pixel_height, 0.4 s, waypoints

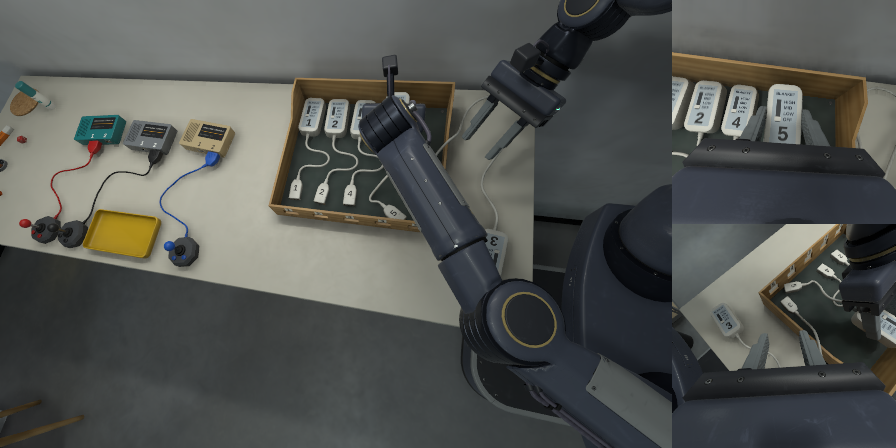R 165 549 322, -53 74 -41, -61 0 79, 44. L 25 604 444, 9 75 66, 99 0 -14, 49. Camera 672, -16 94 32, 99 17 0

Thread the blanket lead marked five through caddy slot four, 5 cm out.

R480142122 L396113058500500500490
